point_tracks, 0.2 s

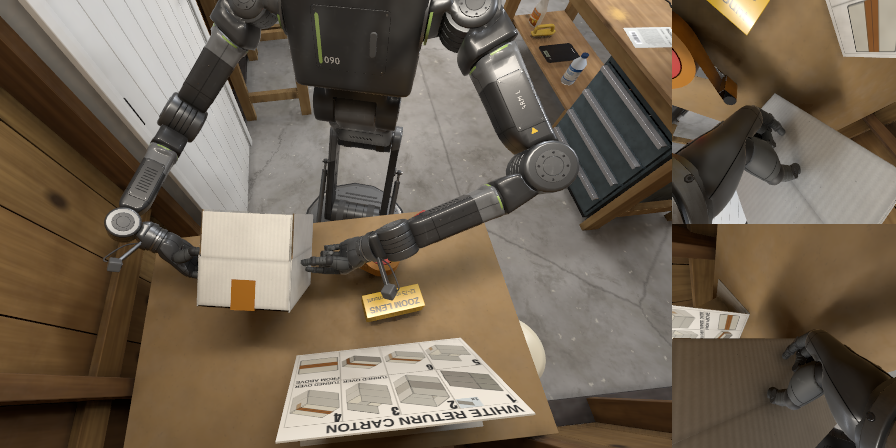R -278 95 763, 100 1 -3, 1 76 65, 34, tips 16 14 124, 16 81 125, 6 44 74, -10 40 66, -21 39 60. L -63 98 746, -100 6 2, -5 -37 -93, 34, tips 16 -14 125, 15 -81 125, 6 -43 74, -10 -40 66, -22 -39 60. Base. Camera 874, -4 -45 -89
0: (169.3, 261.7, 0.766)
1: (215.9, 254.7, 0.745)
2: (221.5, 269.9, 0.780)
3: (0.016, 0.014, 0.124)
4: (0.016, 0.081, 0.125)
5: (0.006, 0.044, 0.074)
6: (-0.010, 0.040, 0.066)
7: (-0.021, 0.039, 0.060)
10: (359.5, 261.6, 0.743)
11: (306.7, 261.8, 0.721)
12: (309.6, 267.4, 0.771)
13: (0.016, -0.014, 0.125)
14: (0.015, -0.081, 0.125)
15: (0.006, -0.043, 0.074)
16: (-0.010, -0.040, 0.066)
17: (-0.022, -0.039, 0.060)
base: (0.000, 0.000, 0.000)

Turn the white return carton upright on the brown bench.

0: (174.2, 259.9, 0.776)
1: (218.3, 256.7, 0.746)
2: (225.2, 269.1, 0.788)
3: (0.016, 0.011, 0.124)
4: (0.016, 0.078, 0.125)
5: (0.006, 0.044, 0.075)
7: (-0.021, 0.040, 0.060)
10: (355.4, 257.5, 0.747)
11: (303.6, 263.9, 0.732)
12: (306.2, 265.1, 0.771)
13: (0.015, -0.018, 0.125)
14: (0.016, -0.081, 0.126)
15: (0.006, -0.044, 0.075)
16: (-0.010, -0.041, 0.066)
